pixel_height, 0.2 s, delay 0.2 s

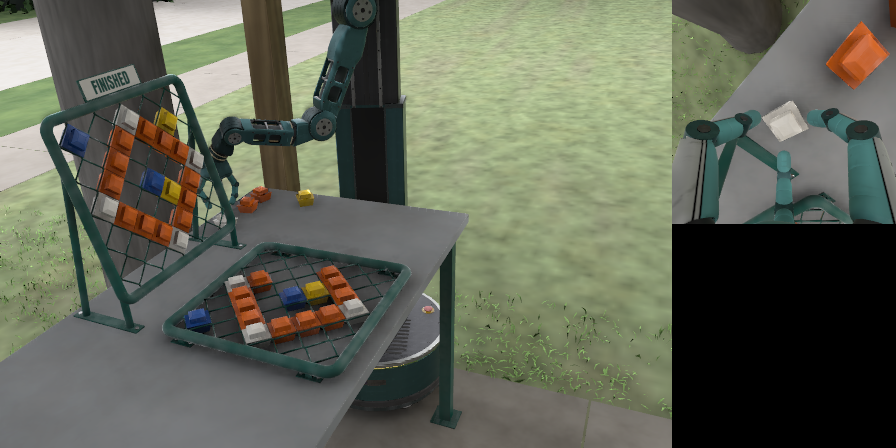R -399 731 1710, 0 100 0, 98 0 -19, 62, tips 0 -39 152, 34 20 152, -34 20 153. Base. Camera 803, -3 43 90, 100 7 0

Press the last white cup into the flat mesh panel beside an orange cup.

R221205070500499500501t500500500i499500500m500500500
